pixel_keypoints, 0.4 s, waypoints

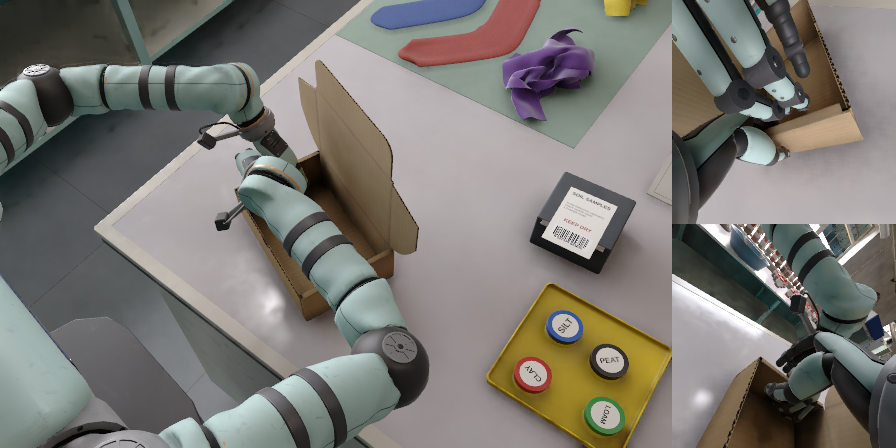R -135 -60 1064, -3 38 93, -35 -87 34, 27, tips 13 20 105, 17 59 106, 3 59 105. L -96 -68 1151, -4 53 85, -86 -45 24, 2, tips 6 -42 102, 20 -53 103, 5 -62 104. Base. Camera 924, -6 -57 -82

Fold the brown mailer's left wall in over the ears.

R409398513420468512413431512t500500500i500500500m500500500 L444377501441439500449445502t516471481i497517492m499512496 B500500500
